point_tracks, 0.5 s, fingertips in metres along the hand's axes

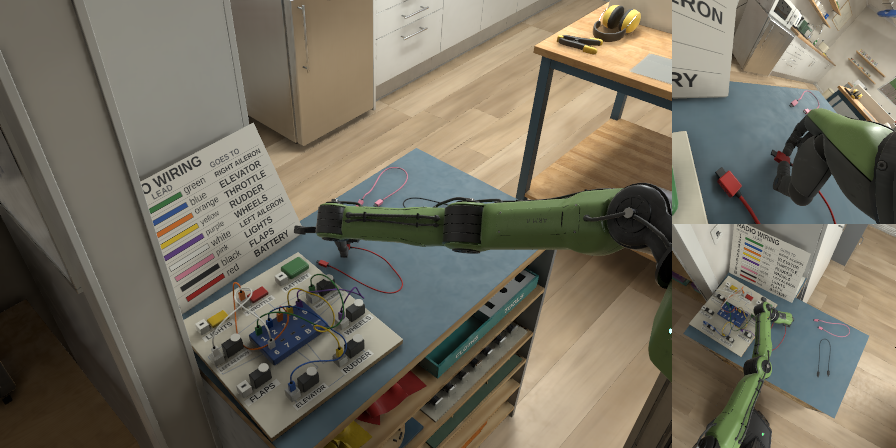R 31 61 1524, 14 72 68, 25 -69 68, 2, tips 18 34 106, 19 58 108, 7 44 65, -10 41 58. Base. Camera 1941, -4 -75 -66
0: (341.3, 212.1, 1.442)
1: (346.6, 251.3, 1.516)
2: (348.7, 244.9, 1.531)
3 thumb: (0.018, 0.034, 0.106)
4 index: (0.019, 0.058, 0.108)
5 middle: (0.007, 0.044, 0.065)
6 ring: (-0.010, 0.041, 0.058)
base: (0.000, 0.000, 0.000)

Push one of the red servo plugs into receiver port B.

0: (340.3, 206.4, 1.429)
1: (346.6, 245.8, 1.504)
2: (348.6, 239.7, 1.518)
3 thumb: (0.018, 0.037, 0.104)
4 index: (0.019, 0.055, 0.106)
5 middle: (0.007, 0.045, 0.063)
6 ring: (-0.010, 0.043, 0.057)
base: (0.000, 0.000, 0.001)
